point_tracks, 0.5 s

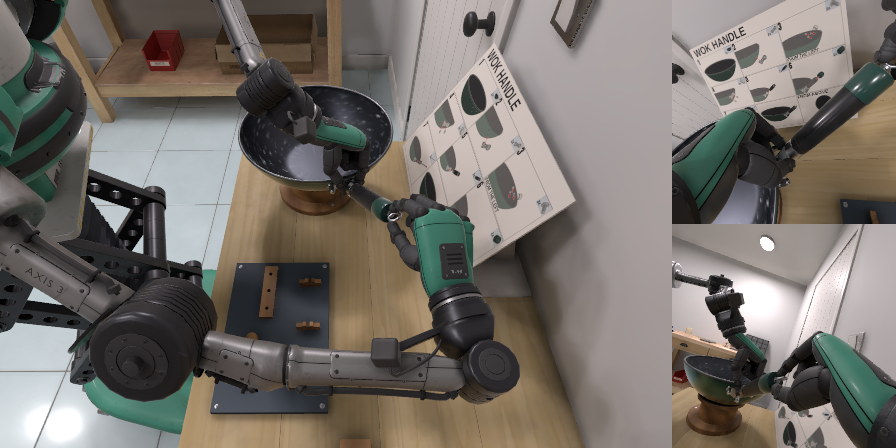R 82 -8 538, -33 -31 89, 10 -95 -29, 3, tips 15 34 125, 16 59 126, 7 44 74, -10 40 66, -21 39 59. L 25 -65 683, 10 75 65, -92 32 -23, 0, tips 16 -38 123, 16 -55 125, 7 -45 63, -10 -44 55, -23 -42 51. Base. Camera 646, -1 -62 -78
0: (446.0, 249.2, 0.431)
1: (393.8, 224.6, 0.542)
2: (396.2, 208.8, 0.535)
3: (0.015, 0.034, 0.125)
4: (0.016, 0.059, 0.126)
5: (0.007, 0.044, 0.074)
6: (-0.010, 0.040, 0.066)
7: (-0.021, 0.039, 0.059)
10: (343.0, 121.2, 0.605)
11: (344.1, 187.1, 0.680)
12: (354.6, 183.6, 0.685)
13: (0.016, -0.038, 0.123)
14: (0.016, -0.055, 0.125)
15: (0.007, -0.045, 0.063)
16: (-0.010, -0.044, 0.055)
17: (-0.023, -0.042, 0.051)
base: (0.000, 0.000, 0.000)

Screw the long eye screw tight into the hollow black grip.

0: (446.2, 250.3, 0.430)
1: (392.4, 224.4, 0.540)
2: (397.7, 210.6, 0.536)
3: (0.016, 0.043, 0.123)
4: (0.018, 0.046, 0.124)
5: (0.006, 0.043, 0.073)
7: (-0.021, 0.038, 0.059)
10: (343.3, 120.3, 0.604)
11: (343.9, 186.4, 0.679)
12: (354.5, 183.0, 0.684)
13: (0.018, -0.069, 0.107)
14: (0.023, -0.022, 0.105)
15: (0.006, -0.045, 0.063)
17: (-0.022, -0.042, 0.050)
